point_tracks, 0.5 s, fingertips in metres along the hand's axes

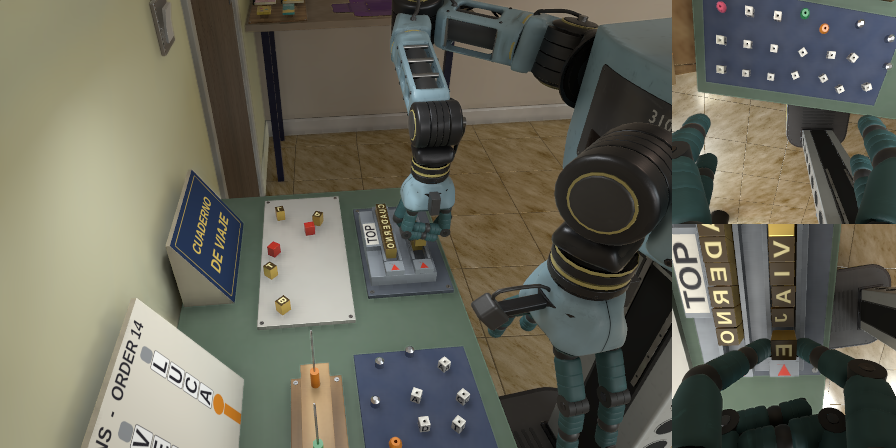R 151 26 864, 3 78 62, 100 -7 4, 15, tips 18 -16 132, 19 16 132, -19 -19 81, -19 12 105. L 201 145 476, 3 79 62, -21 -60 77, 112, tips 19 66 131, 19 -66 131, -19 -66 131, -19 66 131. Base. Camera 1504, -3 -79 -62
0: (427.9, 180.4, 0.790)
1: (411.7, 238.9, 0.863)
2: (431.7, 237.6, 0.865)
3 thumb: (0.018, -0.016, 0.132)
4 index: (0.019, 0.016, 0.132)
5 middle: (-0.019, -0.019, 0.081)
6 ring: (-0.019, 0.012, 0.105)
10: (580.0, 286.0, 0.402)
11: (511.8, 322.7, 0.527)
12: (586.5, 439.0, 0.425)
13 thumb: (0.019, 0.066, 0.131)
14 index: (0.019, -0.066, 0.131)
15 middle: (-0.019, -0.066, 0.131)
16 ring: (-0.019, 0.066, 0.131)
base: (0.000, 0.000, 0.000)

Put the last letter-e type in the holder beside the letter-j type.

0: (426.3, 190.1, 0.803)
1: (414.6, 246.7, 0.877)
2: (426.2, 245.9, 0.877)
3 thumb: (0.019, -0.011, 0.130)
4 index: (0.019, 0.008, 0.129)
5 middle: (-0.019, -0.022, 0.085)
6 ring: (-0.019, 0.020, 0.095)
10: (579.7, 286.0, 0.402)
11: (511.6, 322.8, 0.527)
12: (586.4, 439.0, 0.425)
